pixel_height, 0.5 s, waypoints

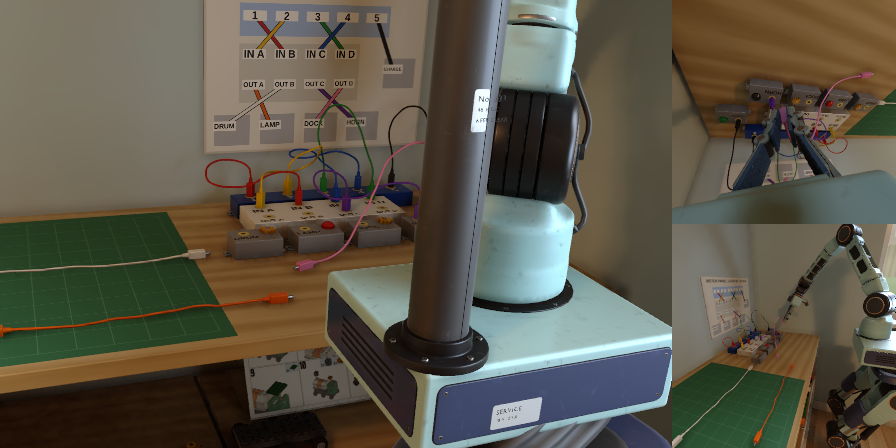R 202 340 1300, -35 89 29, -66 -1 -75, 12. Base. Camera 501, 2 34 94, 100 -6 0

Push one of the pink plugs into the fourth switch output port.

R409167127521521518488 B499500500
